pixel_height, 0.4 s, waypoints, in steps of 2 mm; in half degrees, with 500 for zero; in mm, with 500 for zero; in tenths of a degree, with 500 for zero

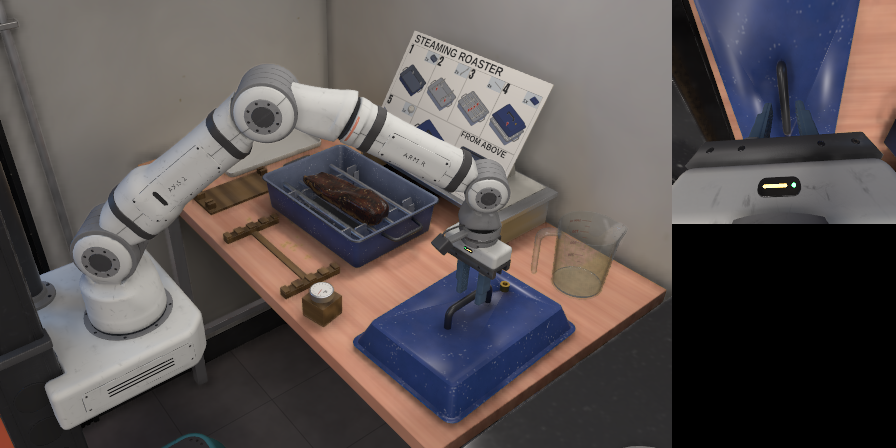R 231 803 929, 0 100 0, -64 0 77, 32. Base. Camera 1781, -1 57 82, 100 2 0

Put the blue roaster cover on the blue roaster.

R469299478500500500500
